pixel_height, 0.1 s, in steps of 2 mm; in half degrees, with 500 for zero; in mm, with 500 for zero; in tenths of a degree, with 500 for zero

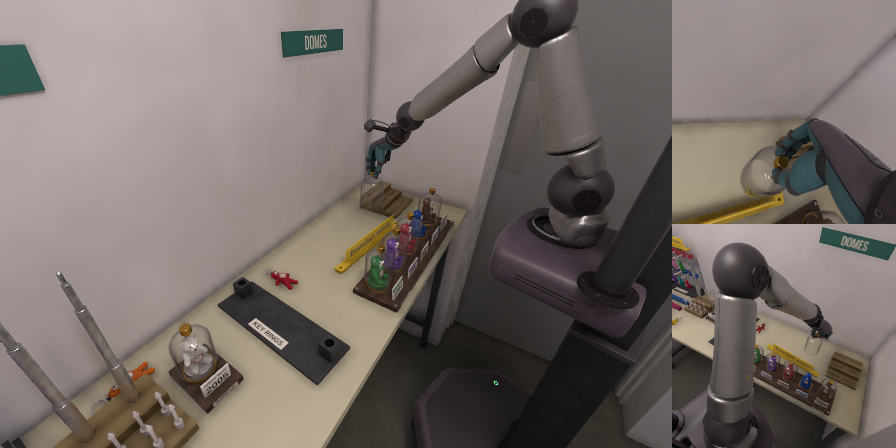R 122 424 978, -14 99 -4, -30 0 95, 16, tips 15 31 125, 24 61 125, 6 61 126, -10 41 61, -21 40 55. Base. Camera 1499, 0 54 84, 100 0 0

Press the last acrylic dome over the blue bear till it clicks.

R389169545500500499485t501506498i500497499m500498499r500500500l500500500
